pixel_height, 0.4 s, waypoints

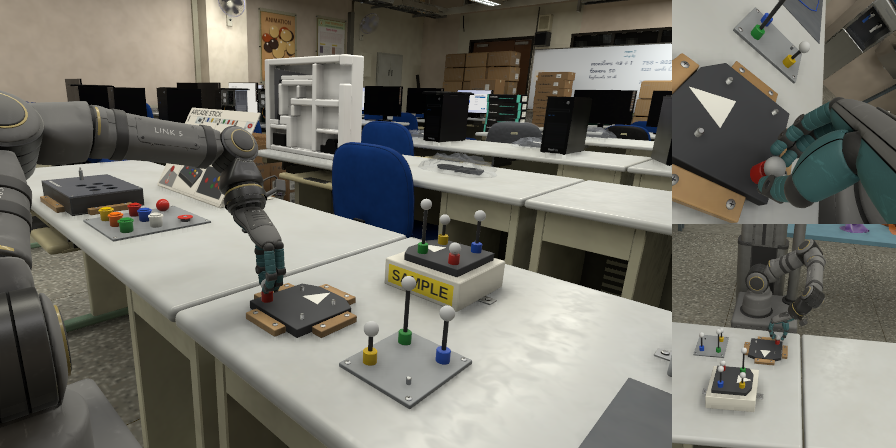R -98 280 650, 0 100 0, 50 0 -86, 19, tips 11 22 104, 18 55 105, 4 54 105. Base. Camera 326, 1 28 96, 100 -2 0

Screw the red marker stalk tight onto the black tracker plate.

R267280047500492500508t501497500i500503501m500506500 B500500500
